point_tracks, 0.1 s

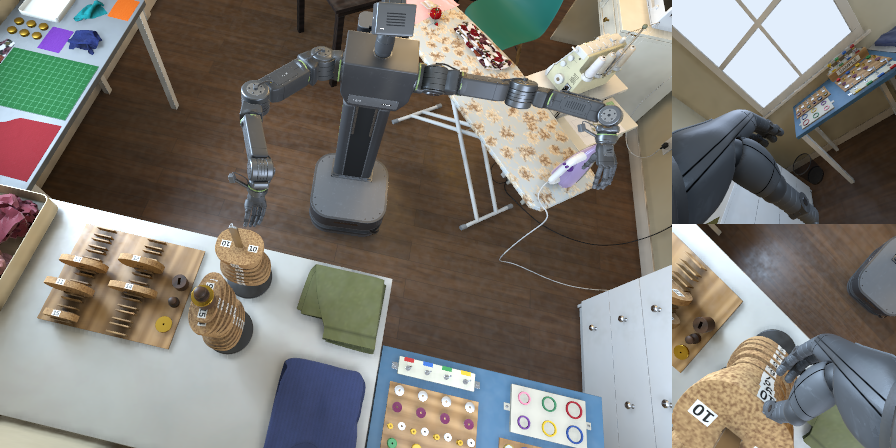R -290 -2 1363, -25 97 4, -6 -5 100, 31, tips 13 17 105, 18 61 105, 3 61 105, -11 61 102, -23 63 92. L 867 -162 1426, -9 67 74, 0 -74 67, 81, tips 13 10 103, 18 -89 104, 3 -90 105, -11 -90 102, -24 -88 86. Base. Camera 1569, 8 -42 -90
0: (254.9, 186.6, 1.359)
1: (244.8, 222.8, 1.338)
2: (247.2, 222.0, 1.389)
3: (0.013, 0.017, 0.105)
4: (0.018, 0.061, 0.105)
5: (0.003, 0.061, 0.105)
6: (-0.011, 0.061, 0.102)
7: (-0.023, 0.063, 0.092)
10: (609.2, 147.0, 1.338)
11: (583.3, 165.9, 1.460)
12: (595.4, 185.4, 1.392)
13: (0.013, 0.010, 0.103)
14: (0.018, -0.089, 0.104)
15: (0.003, -0.090, 0.105)
16: (-0.011, -0.090, 0.102)
17: (-0.024, -0.088, 0.086)
base: (0.000, 0.000, 0.000)

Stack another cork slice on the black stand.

0: (258.1, 177.0, 1.376)
1: (248.2, 212.6, 1.355)
2: (250.5, 212.1, 1.407)
4: (0.018, 0.062, 0.105)
10: (609.2, 146.9, 1.338)
11: (583.3, 165.8, 1.460)
12: (595.4, 185.3, 1.393)
